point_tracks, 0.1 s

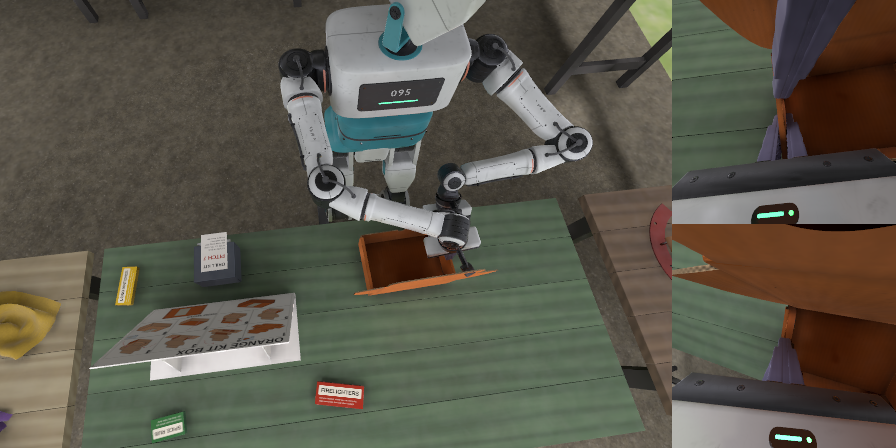R 328 90 996, 26 30 92, -95 24 19, 0. L 329 83 1071, 8 81 59, -99 14 -7, 9. Base. Camera 1053, 1 -35 -94
0: (449.8, 243.9, 0.885)
1: (451.1, 253.2, 0.994)
2: (444.1, 254.7, 0.998)
10: (444.4, 218.1, 1.001)
11: (435.6, 250.0, 1.070)
12: (444.6, 248.7, 1.072)
base: (0.000, 0.000, 0.000)

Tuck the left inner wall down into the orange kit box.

0: (449.1, 245.2, 0.891)
1: (450.0, 254.3, 1.000)
2: (443.0, 255.8, 1.004)
10: (444.3, 218.8, 1.004)
11: (435.5, 250.3, 1.075)
12: (444.2, 248.9, 1.077)
